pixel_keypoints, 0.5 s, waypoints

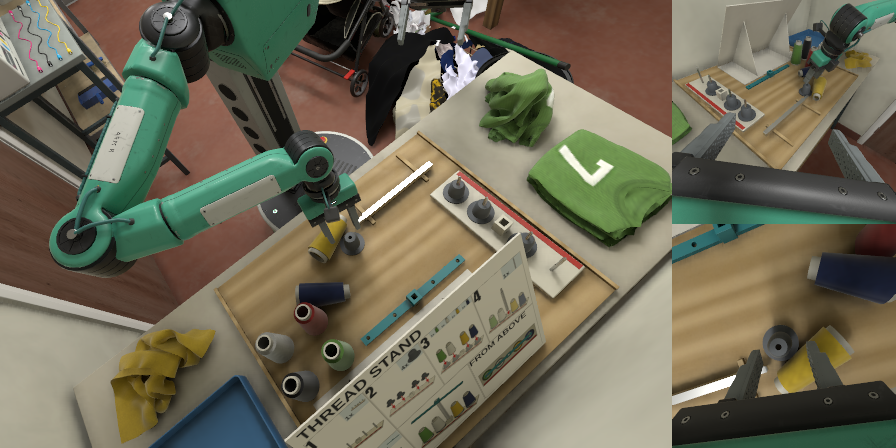R 15 13 760, 30 63 72, -87 49 -7, 52. L 194 -385 726, -17 98 3, -93 -17 33, 110. Camera 769, -17 -42 -89

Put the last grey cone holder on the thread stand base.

R499470565529512556499535559 L603139500562221500625221500
